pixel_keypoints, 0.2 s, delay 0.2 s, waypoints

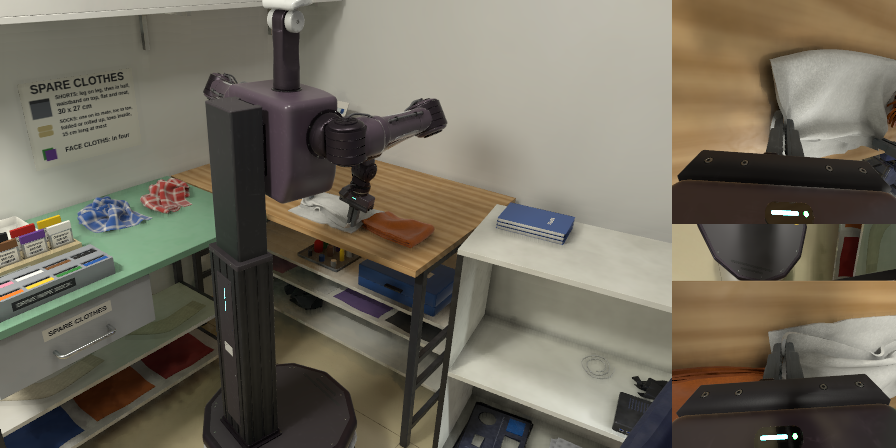R 54 -6 1927, -18 83 53, -80 -44 41, 5. L -99 -110 2123, 24 95 21, 73 -3 -68, 3. Base. Camera 1661, 2 -90 -43

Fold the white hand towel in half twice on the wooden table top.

R522452500519499498510493502 L465410500476455497469456503 B500500500
